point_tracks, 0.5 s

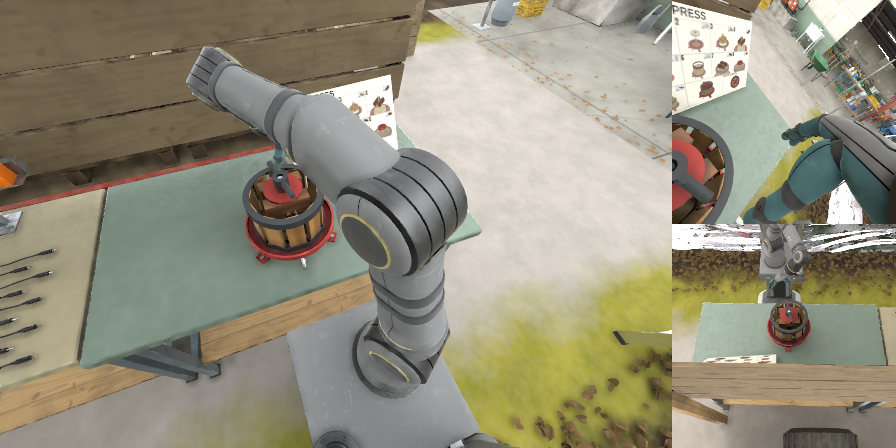R -74 -139 558, 0 57 82, 87 -40 28, 81, tips 13 -10 103, 20 87 105, 5 90 105. Base. Camera 747, 0 -57 -82
0: (291.8, 101.2, 0.460)
1: (276.7, 164.1, 0.544)
2: (321.0, 148.1, 0.572)
3: (0.013, -0.010, 0.103)
4: (0.020, 0.087, 0.105)
5: (0.005, 0.090, 0.105)
base: (0.000, 0.000, 0.000)

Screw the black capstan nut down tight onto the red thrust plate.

done
